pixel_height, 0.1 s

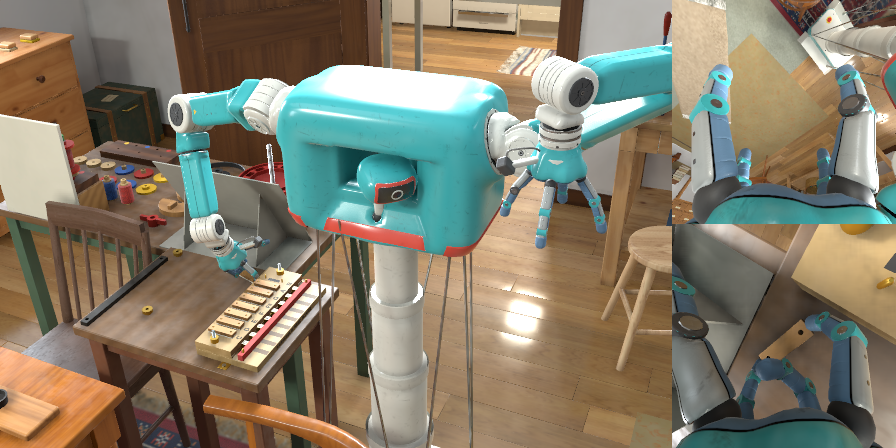R -307 1145 1730, 33 88 34, -61 47 -64, 71, tips 0 -102 103, 38 0 125, 0 -17 79, -38 0 125. L 298 603 1024, 0 100 -1, -90 0 44, 126, tips 0 73 123, 73 0 123, 0 -73 123, -73 0 123. Base. Camera 1162, -3 50 86, 100 6 0

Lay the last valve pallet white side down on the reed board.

R246270025t500500499i486500498m500500500r515500497 L551217559 B500500500
